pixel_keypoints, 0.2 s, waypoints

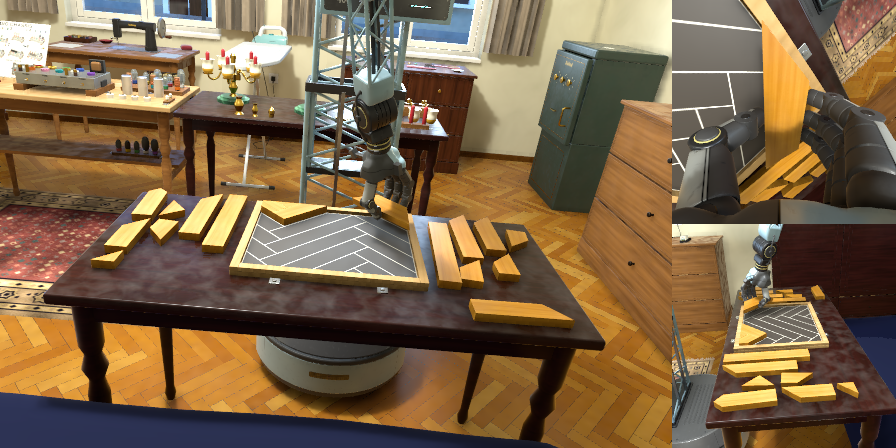R 134 -50 1357, 15 77 61, 71 -52 48, 46, tips 0 -36 175, 30 34 178, 0 34 178, -30 34 178. Camera 612, 8 -90 -43

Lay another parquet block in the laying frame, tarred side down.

R543424504541487507555472501t500514497i500492498m500492498r500492498
